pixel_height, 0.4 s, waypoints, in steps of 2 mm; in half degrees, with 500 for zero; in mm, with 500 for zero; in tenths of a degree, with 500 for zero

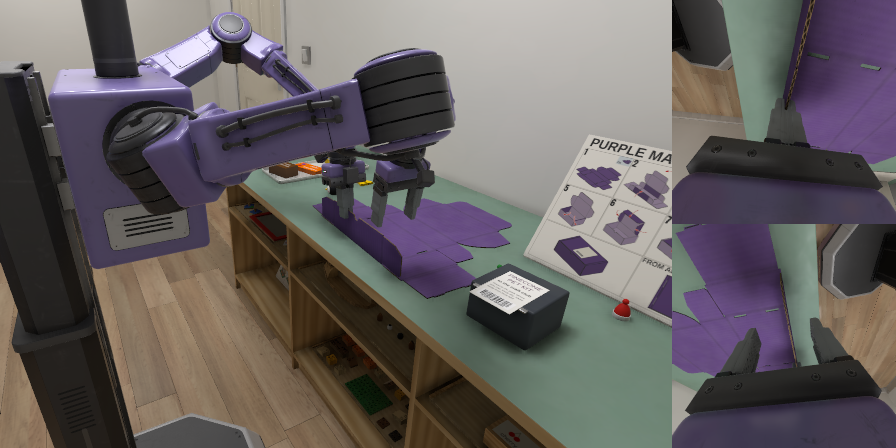R 122 346 803, -7 98 17, -89 1 -46, 70. L 30 411 969, 8 98 -15, 89 0 46, 2. Base. Camera 1274, 1 42 91, 100 -1 0

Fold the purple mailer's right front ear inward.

R369247439506499505500 L345212430500500501498 B500500500
